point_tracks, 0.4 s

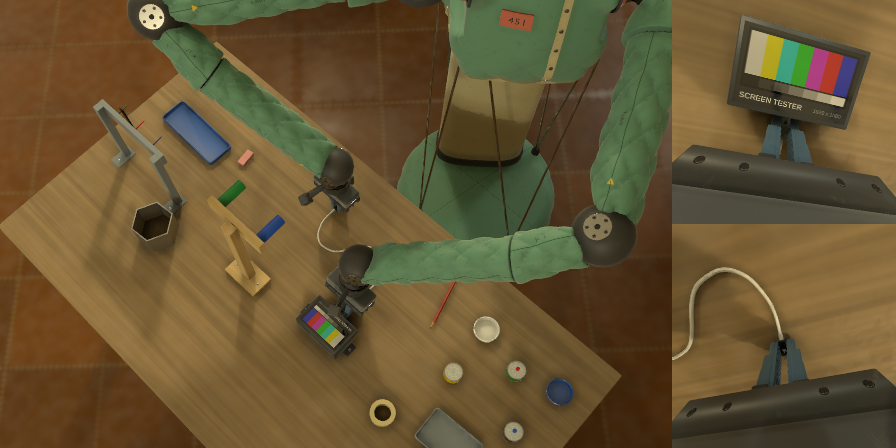R 6 -48 1948, 4 38 92, -71 -64 30, 10. L 20 202 1834, -14 55 82, -73 -62 29, 10. Camera 1787, -4 -39 -92
0: (335.2, 182.7, 1.837)
1: (341.5, 207.4, 1.943)
2: (333.0, 199.8, 1.952)
10: (351.4, 284.2, 1.735)
11: (338.8, 304.9, 1.838)
12: (348.1, 313.2, 1.829)

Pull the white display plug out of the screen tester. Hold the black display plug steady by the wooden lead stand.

0: (335.6, 182.2, 1.837)
1: (340.5, 205.7, 1.944)
2: (334.7, 200.6, 1.951)
10: (360.4, 274.5, 1.742)
11: (348.9, 296.9, 1.844)
12: (355.1, 302.5, 1.838)
